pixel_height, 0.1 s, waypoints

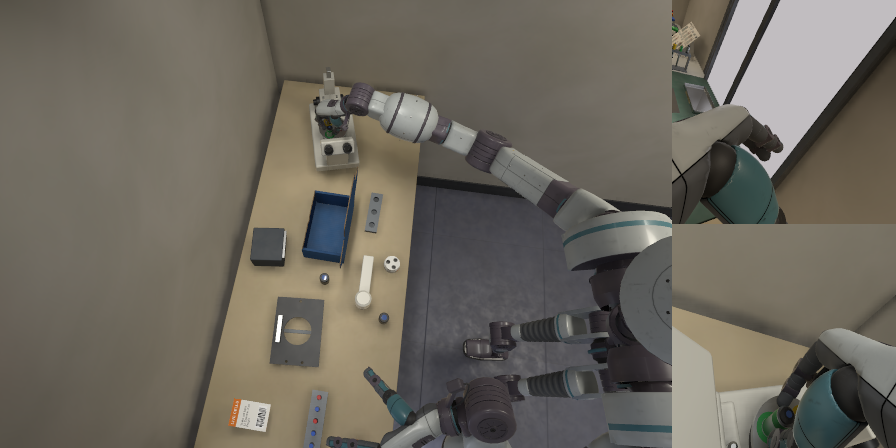R -50 1406 969, 0 100 0, -84 0 55, 15, tips 20 33 153, 26 80 155, 9 56 87. L 19 940 -4, -77 47 44, 49 -1 87, 119, tips 21 14 152, 30 -130 154, 6 -130 154. Base. Camera 1518, -2 92 38, 100 2 0

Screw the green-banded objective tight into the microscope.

R328127114501500501490t483508500i515492500m500500499 L353408578500499499500 B500500500
